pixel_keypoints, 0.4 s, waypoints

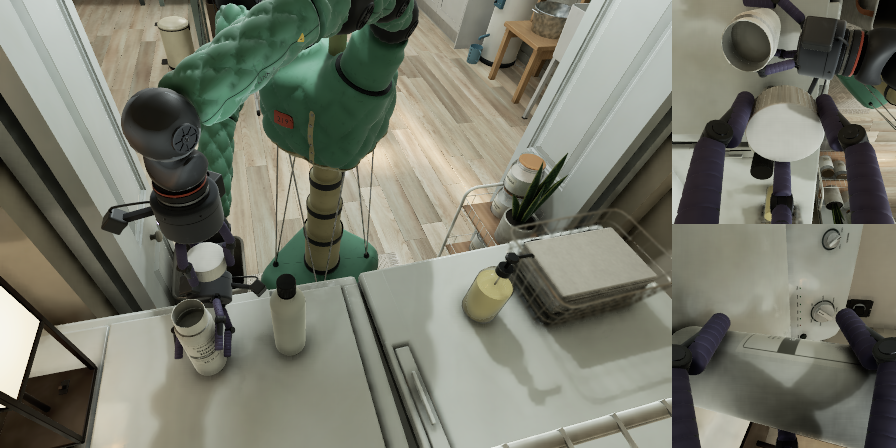R -228 231 680, 12 90 -43, 57 -41 -71, 89. L -200 58 585, -6 67 74, -65 -59 48, 56. Camera 754, 6 -66 -75

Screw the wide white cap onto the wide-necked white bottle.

R375588494365692487383678501 L354481507361540503381582512
